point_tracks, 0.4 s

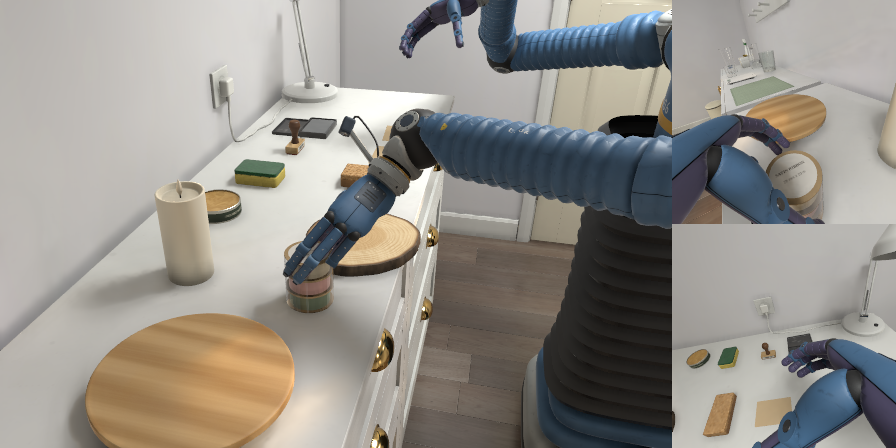R 211 -394 1362, -35 89 -29, -79 -11 61, 116, tips 15 -27 139, 23 111 142, 6 111 142, -11 111 137. L -39 47 913, -54 67 51, 34 -38 86, 95, tips 15 13 141, 24 -96 142, 6 -97 142, -9 -31 71. Camera 1380, -1 -88 -48
0: (446.8, 1.9, 1.397)
1: (458.8, 42.3, 1.320)
2: (404.4, 46.5, 1.403)
3: (0.015, -0.027, 0.139)
4: (0.023, 0.111, 0.142)
5: (0.006, 0.111, 0.142)
6: (-0.011, 0.111, 0.137)
10: (354.0, 199.1, 0.852)
11: (322.4, 239.3, 0.962)
12: (293.5, 272.4, 0.863)
13: (0.015, 0.013, 0.141)
14: (0.024, -0.096, 0.142)
15: (0.006, -0.097, 0.142)
16: (-0.009, -0.031, 0.071)

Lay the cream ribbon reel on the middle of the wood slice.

0: (446.8, 1.9, 1.397)
1: (458.9, 42.4, 1.320)
2: (404.4, 46.5, 1.403)
10: (353.7, 200.0, 0.852)
11: (319.4, 243.3, 0.952)
12: (296.7, 269.4, 0.874)
13: (0.015, 0.002, 0.142)
14: (0.023, -0.083, 0.142)
15: (0.006, -0.082, 0.142)
